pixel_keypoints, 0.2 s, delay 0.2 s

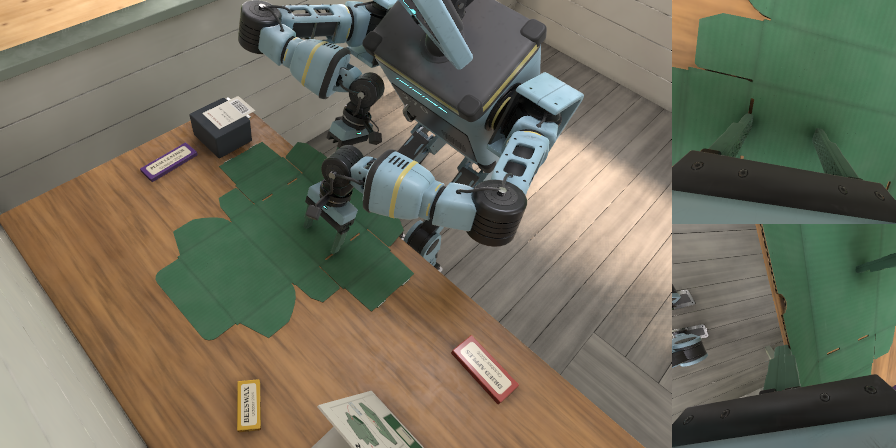R 4 -155 1233, -33 74 58, -64 28 -71, 0. L -33 27 1123, -23 69 68, -68 -61 39, 83. Base. Camera 939, 7 -59 -81

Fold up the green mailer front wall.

R492359443485416458477422455 L496469515470501516501545513 B500500500
